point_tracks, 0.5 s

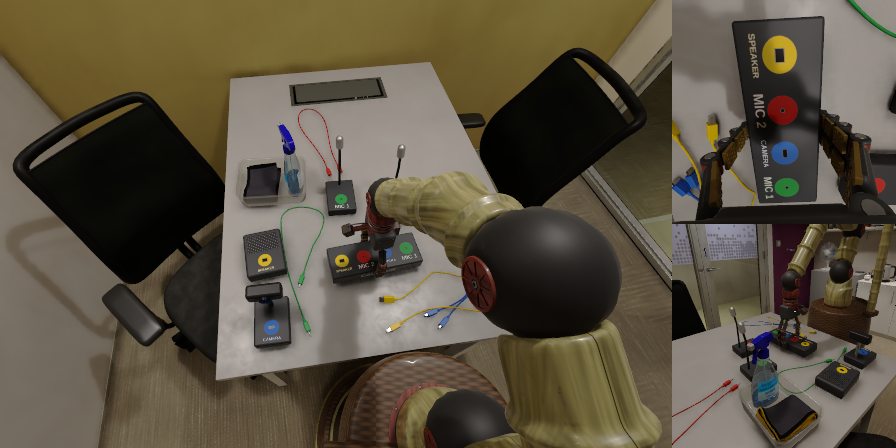R 107 91 903, 0 53 85, -21 -83 52, 96. Base. Head 3 58. Camera 854, 0 -53 -85
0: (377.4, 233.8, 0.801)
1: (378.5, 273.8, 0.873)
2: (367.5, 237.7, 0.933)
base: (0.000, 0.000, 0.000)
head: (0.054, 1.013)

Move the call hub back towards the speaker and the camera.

0: (377.0, 234.1, 0.804)
1: (377.6, 272.3, 0.879)
2: (367.5, 239.0, 0.934)
head: (0.051, 1.013)
